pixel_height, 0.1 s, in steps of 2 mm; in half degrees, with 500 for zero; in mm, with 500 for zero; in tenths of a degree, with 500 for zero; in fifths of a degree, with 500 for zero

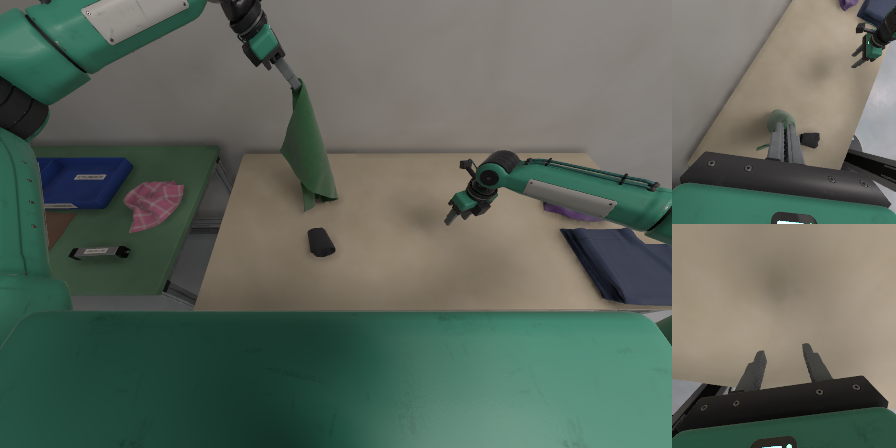R 382 588 396, -1 100 0, 94 0 35, 54. L -100 267 573, 47 87 16, 32 0 -95, 3. Base. Head 0 57. Camera 1549, 0 84 54, 100 0 0

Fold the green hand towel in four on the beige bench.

R455217481500500500500 L292080641500500500499 B500489500 E500500
